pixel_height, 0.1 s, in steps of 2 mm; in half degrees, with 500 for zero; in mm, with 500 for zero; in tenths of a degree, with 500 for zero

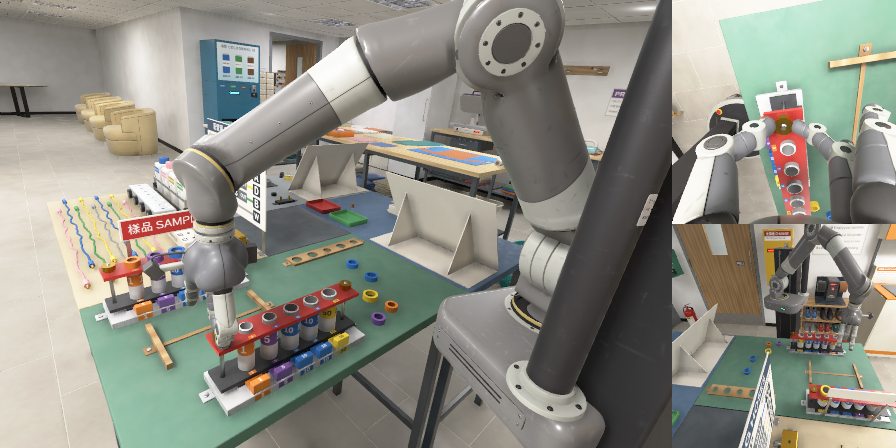R -170 408 498, 0 100 0, -49 0 87, 21, tips 0 -24 175, 30 108 170, 0 20 177, -30 95 176. Base. Camera 1347, 3 37 93, 100 -8 0

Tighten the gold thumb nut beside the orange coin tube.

R219327470500502500485t500512496i500500499m500481493r500500500 B500500500
